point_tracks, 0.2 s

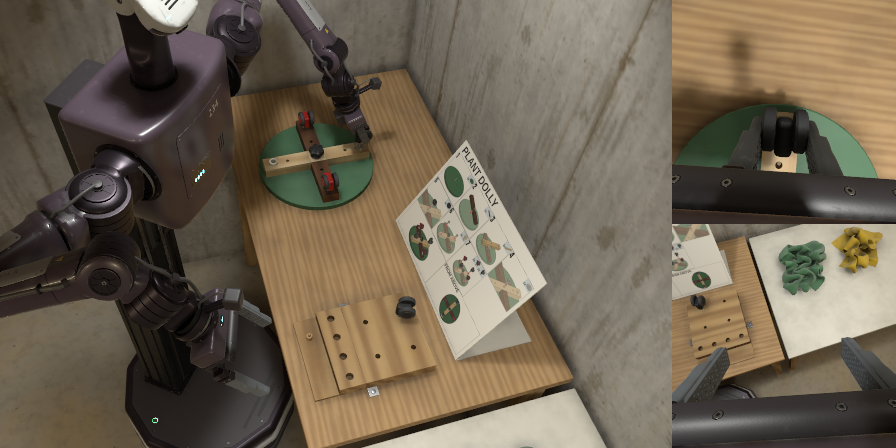R -116 201 1044, 62 48 61, 4 77 -64, 110. L 73 -248 1844, 33 50 80, 28 76 -58, 37. Base. Camera 1393, 3 -62 -79
0: (202.3, 322.4, 0.970)
1: (261.3, 316.7, 1.085)
2: (258.5, 391.5, 1.002)
10: (348.0, 104.6, 1.747)
11: (364.8, 139.8, 1.827)
12: (358.5, 125.5, 1.861)
base: (0.000, 0.000, 0.000)

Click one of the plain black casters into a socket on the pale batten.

0: (202.2, 322.7, 0.970)
1: (261.3, 316.9, 1.085)
2: (258.5, 391.7, 1.002)
10: (347.9, 105.3, 1.748)
11: (364.1, 139.4, 1.830)
12: (358.8, 127.6, 1.859)
